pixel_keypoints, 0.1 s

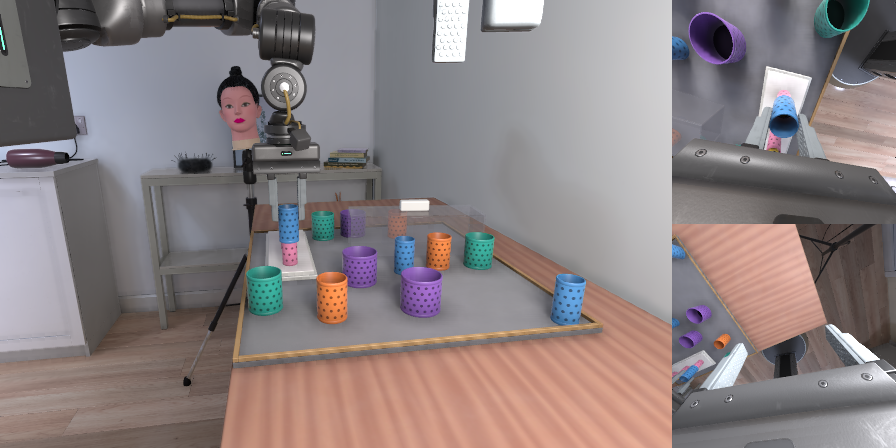R 71 -103 215, 1 96 27, -6 27 -96, 110. L -84 -19 728, 1 96 27, -99 5 -15, 34. Camera 1094, -1 -96 -27

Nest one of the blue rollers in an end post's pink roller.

R657049500610232500679156500 L450407512438508512466506511
